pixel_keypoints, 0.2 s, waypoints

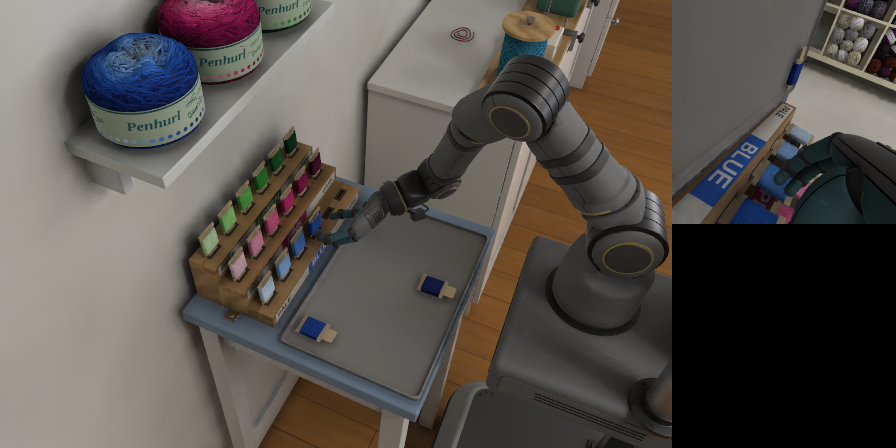R -13 4 1155, -82 3 57, -40 67 -63, 40, tips 12 13 105, 18 65 105, 3 66 105. Base. Camera 922, 0 -68 -74

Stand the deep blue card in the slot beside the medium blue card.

R552497470506498484492535480t500499500i500501500m500501500 B500500500
